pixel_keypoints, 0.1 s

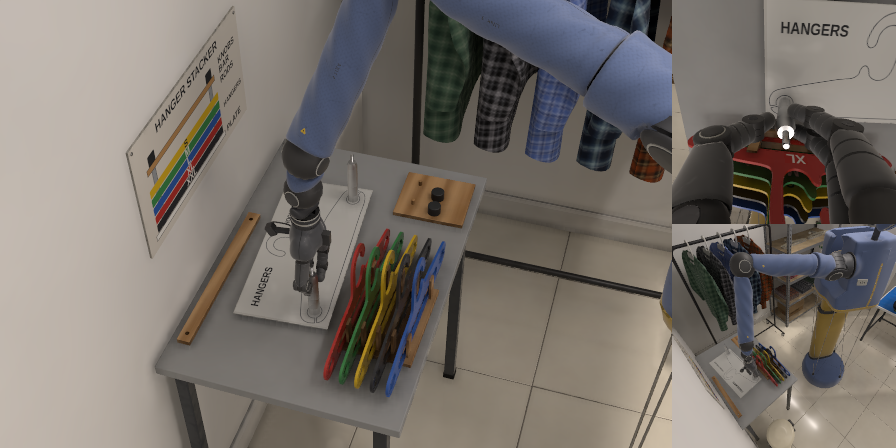R -54 118 2164, 4 70 71, 26 -69 67, 17, tips 0 -23 176, 15 14 178, -15 20 179. Base. Camera 2504, -3 -71 -71

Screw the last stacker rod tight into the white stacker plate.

R471524500470587503477579496t500514495i500490496m500486495 B500500500
